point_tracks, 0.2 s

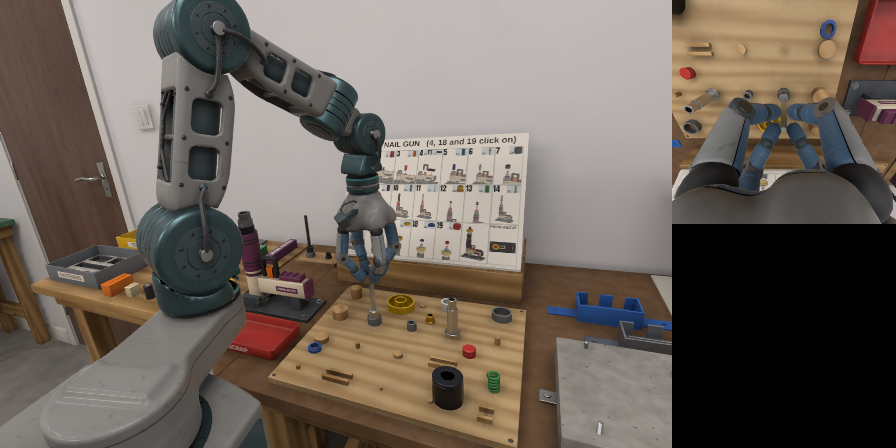R 66 91 753, 11 94 31, -32 -27 91, 19, tips 0 -19 158, 19 0 157, 0 19 157, -19 0 158. Base. Camera 446, -11 -94 -31
0: (364.2, 210.7, 0.716)
1: (373.3, 273.6, 0.735)
2: (365.3, 266.0, 0.771)
3: (0.000, -0.019, 0.158)
4: (0.019, 0.000, 0.157)
5: (0.000, 0.019, 0.157)
6: (-0.019, 0.000, 0.158)
base: (0.000, 0.000, 0.000)

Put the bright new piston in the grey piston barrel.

0: (364.5, 216.4, 0.719)
1: (372.8, 277.8, 0.743)
2: (366.7, 272.0, 0.770)
3: (0.000, -0.014, 0.158)
4: (0.015, 0.000, 0.157)
5: (0.000, 0.015, 0.157)
6: (-0.015, 0.000, 0.158)
